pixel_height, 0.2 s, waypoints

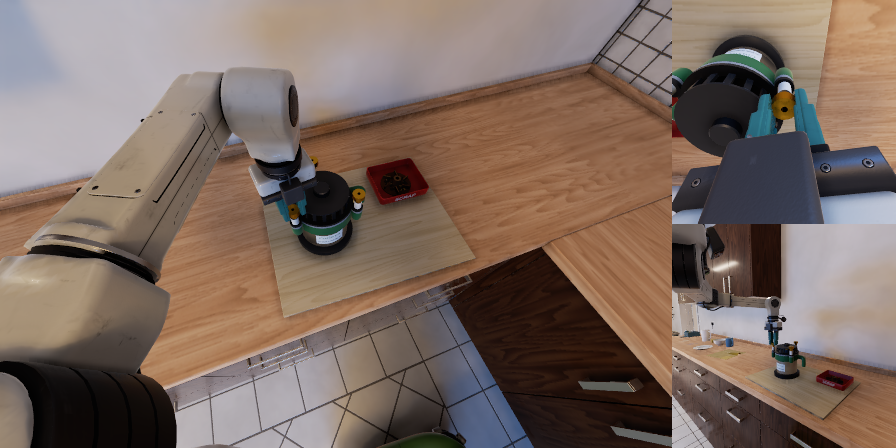R -85 406 279, 0 100 0, -89 0 -46, 23. Base. Head -14 59. Camera 601, 0 86 52, 100 0 0

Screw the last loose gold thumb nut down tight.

R292209195500499500477 B500500500 E500500
